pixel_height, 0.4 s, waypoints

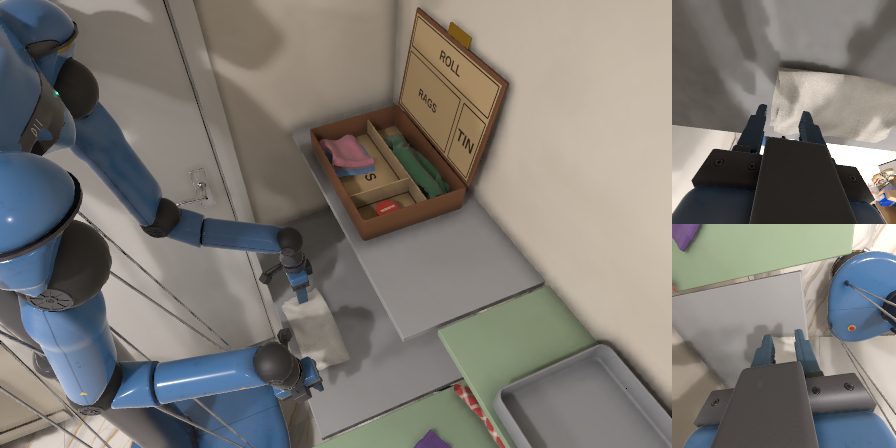R -114 1042 408, 22 96 15, -90 26 -34, 31. L -170 1147 736, 1 100 -5, 39 -5 -92, 48. Base. Camera 1196, -4 75 65, 100 5 0

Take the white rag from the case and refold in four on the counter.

R310387153 L301297015500500500500 B500500500
